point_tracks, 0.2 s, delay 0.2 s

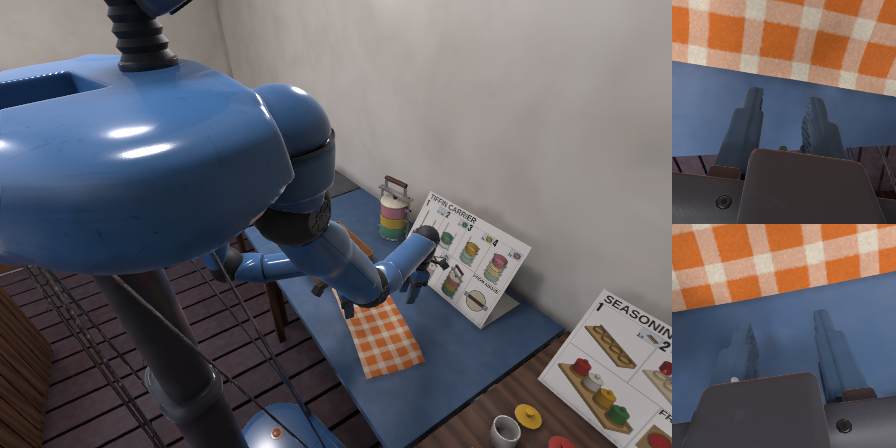R 231 230 1129, -15 85 50, -27 -53 81, 44. L 36 271 1090, 9 81 58, 26 54 -80, 32. Base. Camera 1749, -6 -82 -57
0: (415.8, 264.5, 1.068)
1: (410.2, 300.4, 1.103)
2: (401.7, 286.9, 1.154)
10: (343.4, 281.7, 1.020)
11: (348.8, 315.0, 1.069)
12: (344.1, 302.9, 1.110)
base: (0.000, 0.000, 0.000)

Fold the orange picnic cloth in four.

0: (406.2, 278.3, 1.094)
1: (400.9, 312.8, 1.130)
2: (393.0, 299.0, 1.181)
10: (347.9, 292.9, 1.058)
11: (353.7, 326.1, 1.102)
12: (347.7, 311.0, 1.153)
